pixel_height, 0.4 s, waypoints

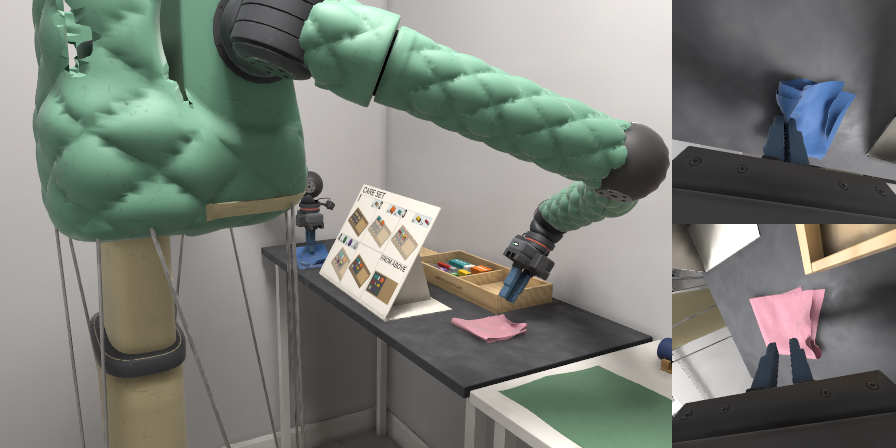R 393 460 1317, -52 83 -21, 76 56 32, 16. L -87 497 1901, 0 100 0, 45 0 -89, 4. Base. Camera 537, 0 21 98, 100 1 0

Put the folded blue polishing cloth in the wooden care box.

R490286105519500455500 L313215149500504500502 B500500500
